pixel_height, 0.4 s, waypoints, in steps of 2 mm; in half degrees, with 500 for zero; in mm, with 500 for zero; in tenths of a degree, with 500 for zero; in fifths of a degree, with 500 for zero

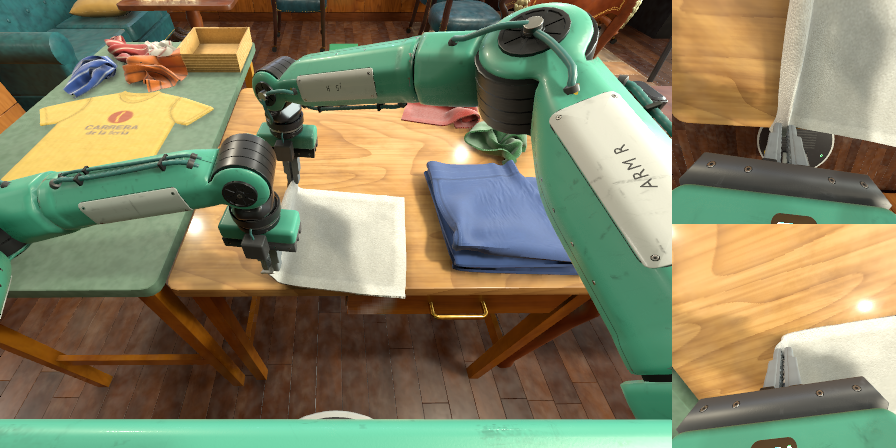R -94 461 520, 1 100 -1, 99 -1 -11, 3. L -112 460 294, 0 100 0, 99 0 -11, 8. Base. Head 0 50. Camera 1296, 0 77 64, 100 0 0

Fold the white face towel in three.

R301172424501500500497 L281259424500500500499 B500500500
